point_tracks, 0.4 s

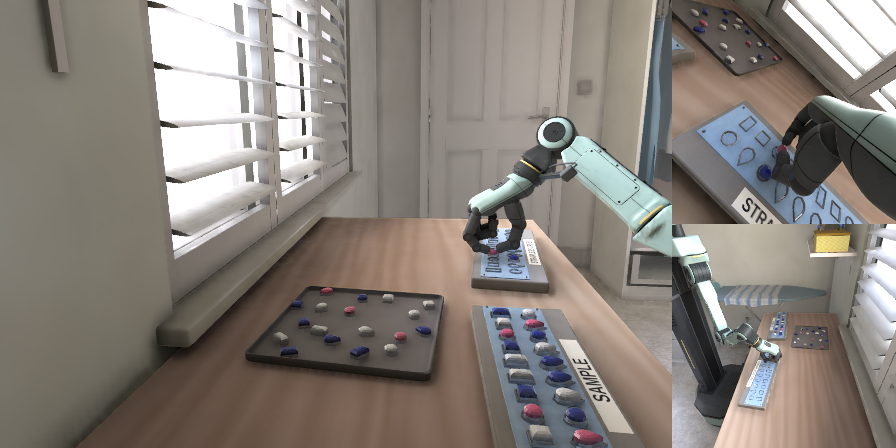R 320 61 1016, 3 97 22, -100 1 8, 3, tips 22 40 128, 24 70 131, 8 53 80, -14 50 71. Base. Camera 333, -3 -97 -22
0: (493.3, 194.8, 0.989)
1: (496.5, 252.4, 1.015)
2: (485.1, 252.5, 1.017)
3: (0.022, 0.040, 0.128)
4: (0.024, 0.070, 0.131)
5: (0.008, 0.053, 0.080)
6: (-0.014, 0.050, 0.071)
base: (0.000, 0.000, 0.000)

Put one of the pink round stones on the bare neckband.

0: (493.3, 197.0, 0.990)
1: (496.9, 254.5, 1.016)
2: (484.9, 254.6, 1.018)
3: (0.023, 0.038, 0.129)
4: (0.024, 0.071, 0.131)
